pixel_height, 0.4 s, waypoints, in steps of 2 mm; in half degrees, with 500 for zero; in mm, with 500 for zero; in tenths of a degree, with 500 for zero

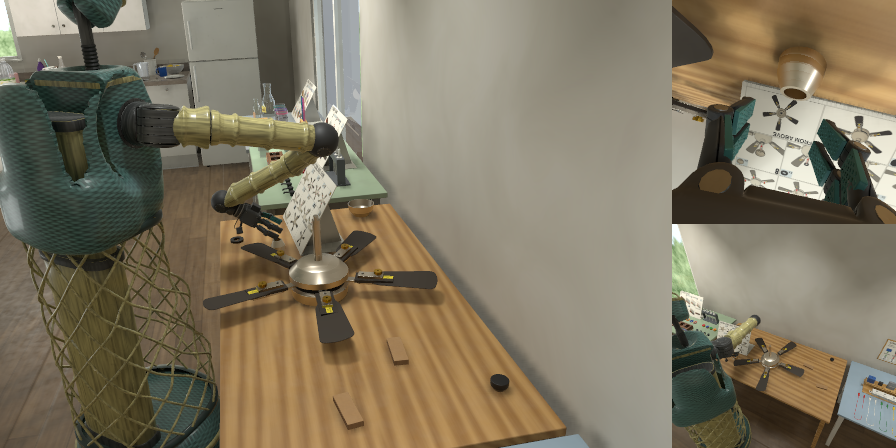R -264 861 2039, 83 55 9, -11 0 99, 78. Base. Camera 1708, -2 39 92, 100 4 0

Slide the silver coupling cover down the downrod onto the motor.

R277241395500500501500 B500500500
